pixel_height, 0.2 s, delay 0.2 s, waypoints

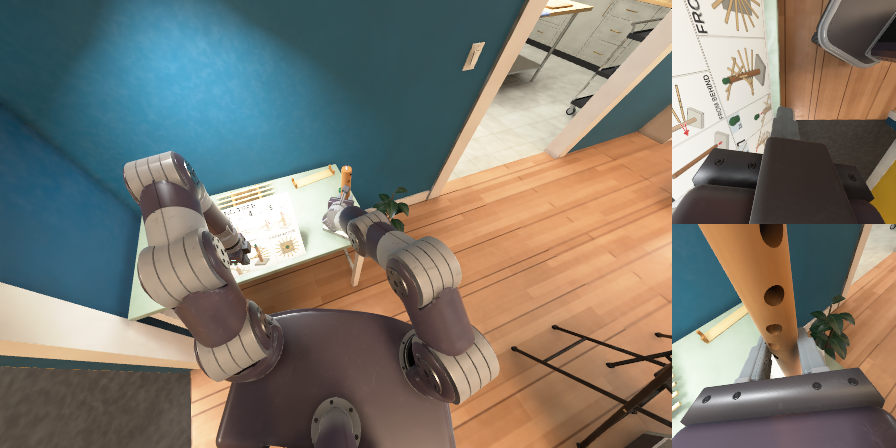R 41 725 639, 22 45 86, 97 -1 -24, 37. L -334 759 357, 1 100 0, 17 0 -99, 0. Base. Camera 927, 0 82 57, 100 0 0

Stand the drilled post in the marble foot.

R344197198500499501491 L244260169500499501501 B499500499
